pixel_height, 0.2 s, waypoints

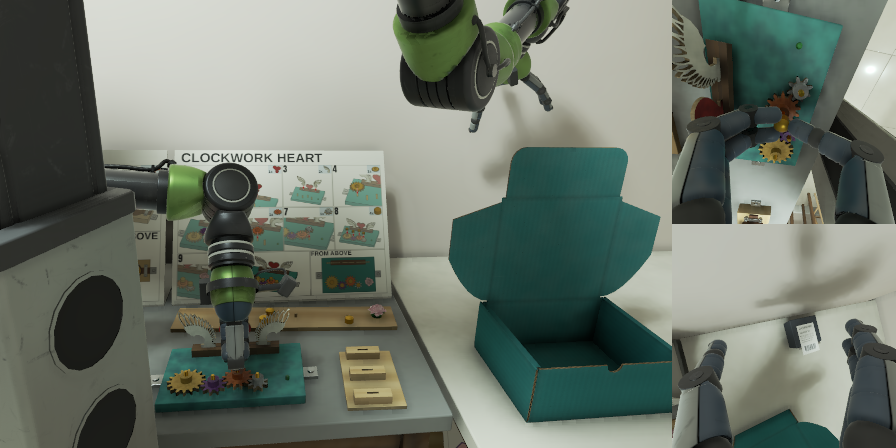R 356 115 1028, 34 81 48, 93 -37 -5, 126, tips 0 -75 146, 12 74 147, -12 74 147. L -128 420 590, 0 100 0, 21 0 -98, 6, tips 0 13 129, 12 -11 130, -12 -11 131. Base. Camera 463, 1 33 94, 100 -3 0

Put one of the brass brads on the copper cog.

R508113348500500500500 L236366039500500499494t500498499i500501499m500503499 B500500500
